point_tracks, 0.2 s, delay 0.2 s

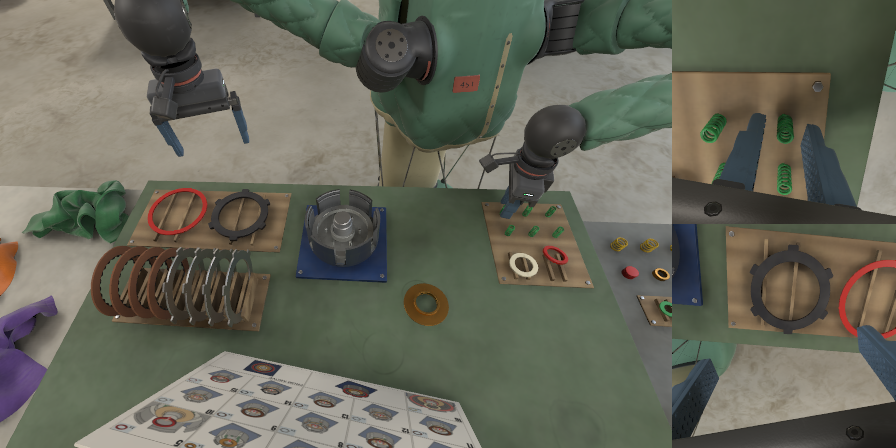R -228 -151 603, 5 57 82, -97 22 -9, 110. L 381 -39 733, 5 57 82, 29 -79 53, 30. Camera 629, -5 -57 -82
0: (182.6, 80.3, 0.504)
1: (246.1, 133.8, 0.609)
2: (174.8, 147.9, 0.596)
10: (529.8, 167.5, 0.634)
11: (506.2, 197.2, 0.746)
12: (505.9, 214.2, 0.719)

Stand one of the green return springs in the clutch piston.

0: (182.8, 80.2, 0.504)
1: (246.2, 133.8, 0.609)
2: (174.8, 147.8, 0.596)
10: (529.9, 167.3, 0.634)
11: (506.1, 202.1, 0.738)
12: (506.0, 208.9, 0.727)
